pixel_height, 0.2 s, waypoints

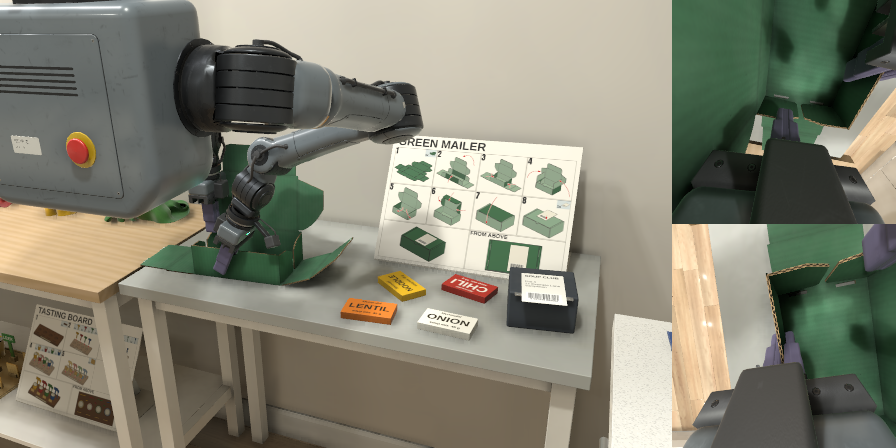R -268 584 1243, -42 90 15, 33 0 94, 7. L -306 535 1357, 1 100 1, -33 1 -94, 0. Base. Camera 616, -1 37 93, 100 3 0

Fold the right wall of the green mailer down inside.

R222265031500501500493 L211227077499500501540 B500500500
